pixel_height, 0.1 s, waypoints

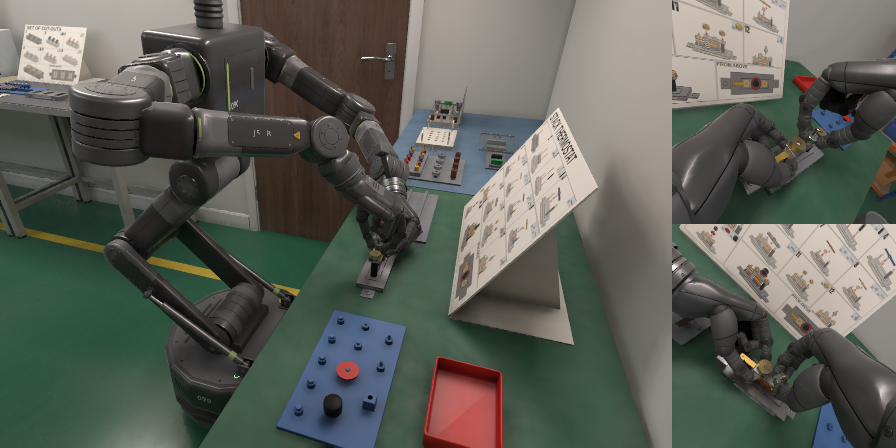R 84 422 670, 0 100 0, 99 0 -16, 9, tips 12 34 124, 23 57 125, 6 59 125, -10 43 56, -22 42 51. L 98 457 700, -55 47 -69, -78 0 62, 6, tips 15 -32 124, 16 -61 125, 7 -44 66, -10 -42 58, -22 -41 53. Base. Camera 491, 1 50 87, 100 -1 0

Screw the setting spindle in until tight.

R378241068500545501491t504516495i499494498m500492497r500500500l500500500 L382248034499501502494t500495499i500504499m500500500r500499500l500500500 B500500500
